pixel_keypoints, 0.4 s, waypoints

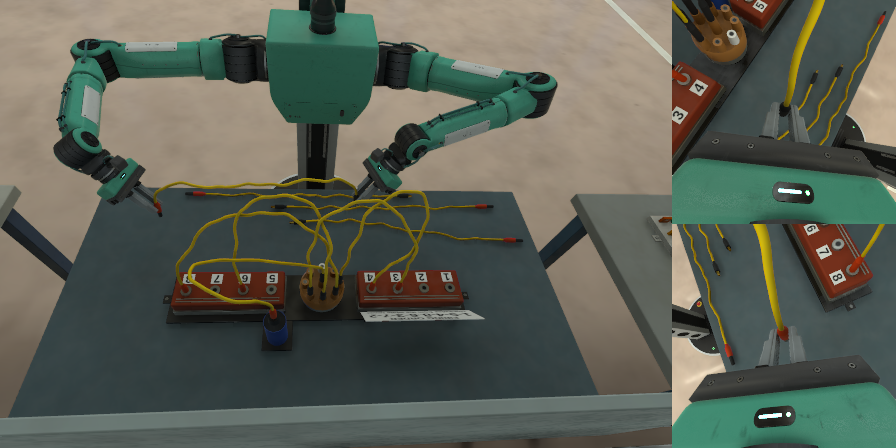R -479 -49 949, 53 59 61, -21 79 -58, 14. L 64 -75 1005, -62 64 46, -41 -76 51, 15. Base. Camera 945, 7 -58 -81

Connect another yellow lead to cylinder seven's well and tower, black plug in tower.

R308444511345495477339502487 L538429487509480458514487468 B500500500
